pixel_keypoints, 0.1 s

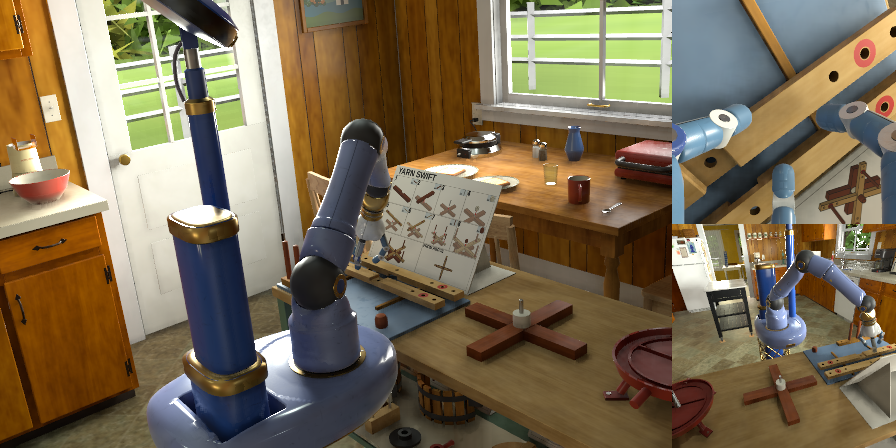R 76 96 2037, -13 80 58, 41 -50 77, 53, tips 0 -35 147, 30 17 146, -30 17 146. Base. Camera 1617, -11 -94 -31

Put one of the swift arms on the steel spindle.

R533502501521565500532542503t500500500i501500500m499500500 B500500500
